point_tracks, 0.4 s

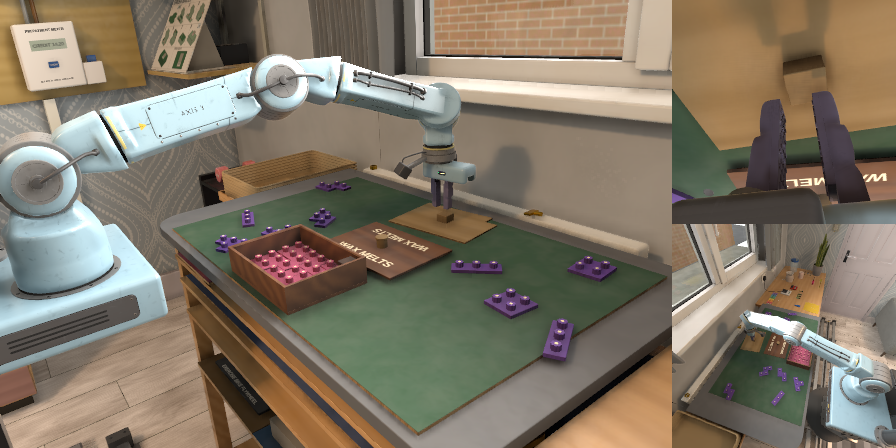R 217 -49 1116, 8 93 36, 67 22 -71, 17. Base. Camera 431, -8 -93 -37
0: (437.6, 143.8, 1.073)
1: (430.9, 198.2, 1.129)
2: (445.0, 201.5, 1.103)
base: (0.000, 0.000, 0.000)

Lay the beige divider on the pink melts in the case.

0: (438.1, 144.8, 1.074)
1: (428.6, 198.4, 1.136)
2: (448.6, 203.1, 1.099)
